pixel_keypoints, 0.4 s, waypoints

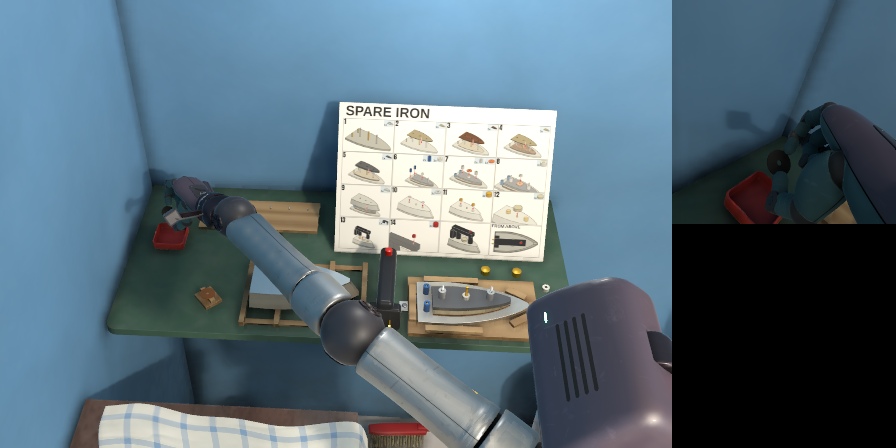R -335 -23 1648, -51 43 74, -32 -90 31, 11, tips 17 28 107, 18 64 108, 7 44 66, -10 42 59, -21 41 53. Base. Camera 2014, 0 -74 -67

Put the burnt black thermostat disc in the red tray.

R355447507334495507331478506t500501498i501497498m500500500r500499500l500500500 B500500500
